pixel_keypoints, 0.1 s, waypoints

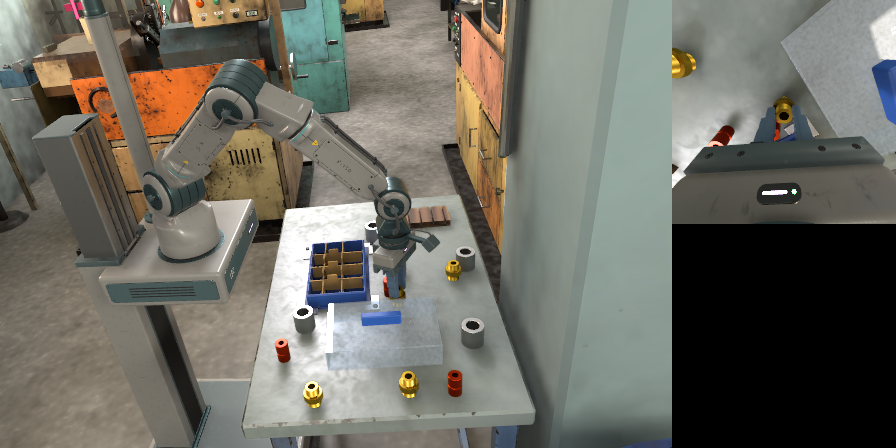R 134 140 1191, 11 85 52, -52 49 -70, 23. Base. Camera 796, -11 -85 -52

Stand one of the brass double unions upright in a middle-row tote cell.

R557519495563580493555595497 B500500500
